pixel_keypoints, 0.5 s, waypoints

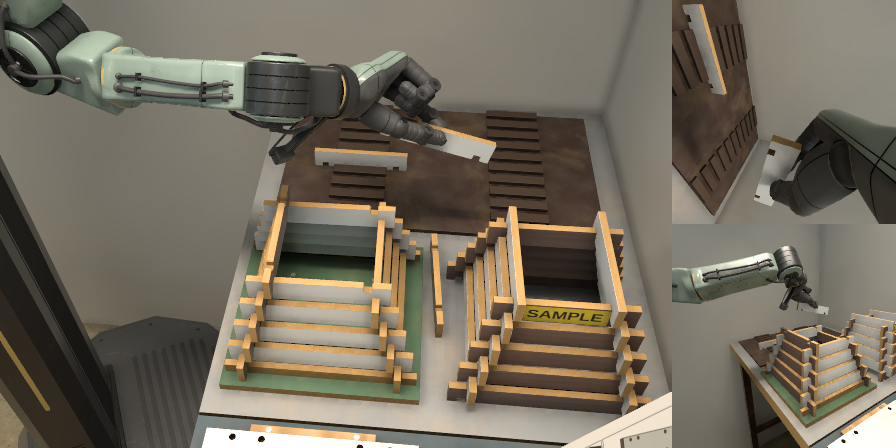R 135 -129 957, 83 46 32, 16 -74 65, 0, tips 20 45 148, 22 69 149, 8 55 76, -14 52 67. Base. Camera 818, -2 -69 -73

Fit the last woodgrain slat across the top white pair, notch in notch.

R592263552653343555653326557t500507498i501493498m500499500r500499500 B500500500
